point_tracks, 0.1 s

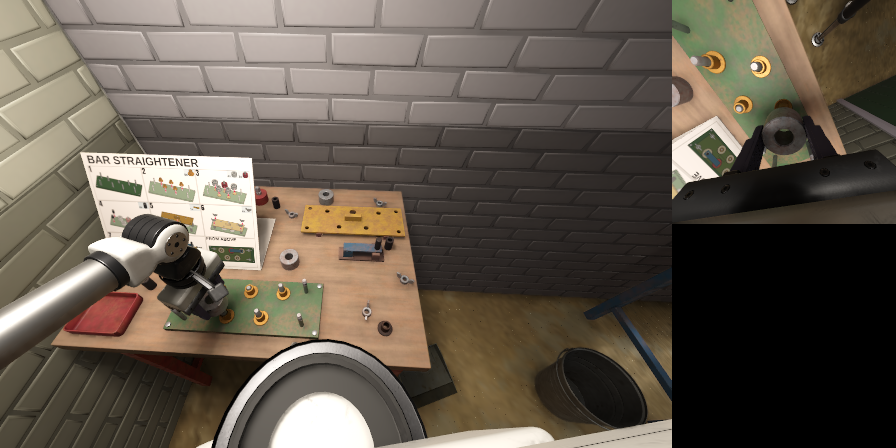R -267 168 547, 0 65 76, -30 72 -62, 51. Base. Camera 629, 0 -65 -76
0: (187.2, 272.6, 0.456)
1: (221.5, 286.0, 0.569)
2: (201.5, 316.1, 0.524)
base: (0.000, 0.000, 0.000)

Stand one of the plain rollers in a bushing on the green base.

0: (189.2, 274.4, 0.459)
1: (221.8, 289.3, 0.569)
2: (204.8, 315.2, 0.530)
